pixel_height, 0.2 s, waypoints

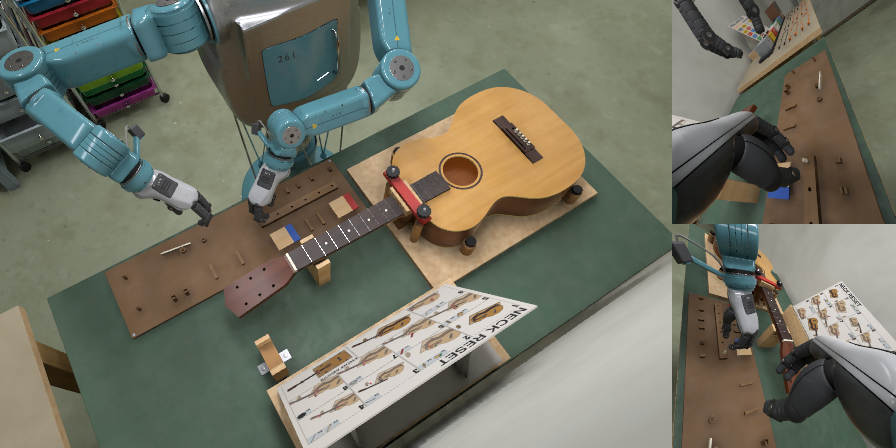R -299 886 466, 0 100 0, 95 0 -32, 41, tips 15 19 125, 24 74 126, 6 74 125. L -163 1019 553, 0 100 1, 46 -1 89, 18, tips 15 -31 124, 24 -63 125, 6 -64 125. Base. Camera 1089, 0 89 45, 100 0 0

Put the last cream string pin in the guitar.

R190213204500500500500t500500500m500500499 L261210064499502501501t500500500i500500500m500500500 B500500500
